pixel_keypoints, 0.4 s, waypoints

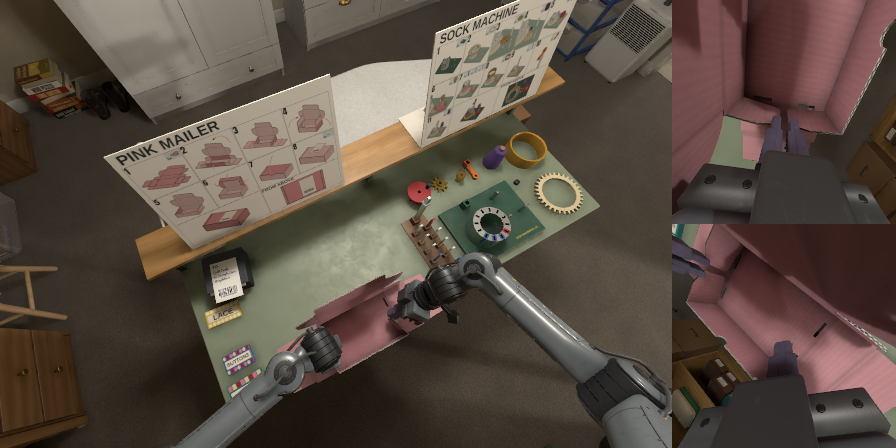R 158 246 840, -45 52 72, 22 -72 66, 0. L -30 332 814, 0 38 93, 46 82 -34, 10. Base. Head 0 68. Camera 943, 0 -37 -93

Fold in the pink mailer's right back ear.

R603562539567591523569584525 L487686508491696505485676508 B500500500 E500500
